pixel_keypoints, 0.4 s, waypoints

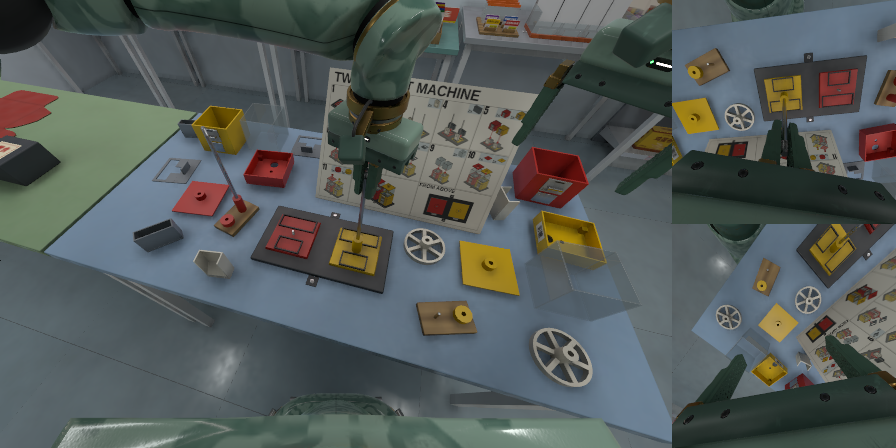R 289 -83 299, -1 59 80, -67 -60 44, 110. L 47 -58 393, 0 58 81, -82 -46 34, 9. Base. Head 0 54. Camera 496, 0 -59 -81

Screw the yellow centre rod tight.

R845222500 L542342496518445484544447508 B500500500
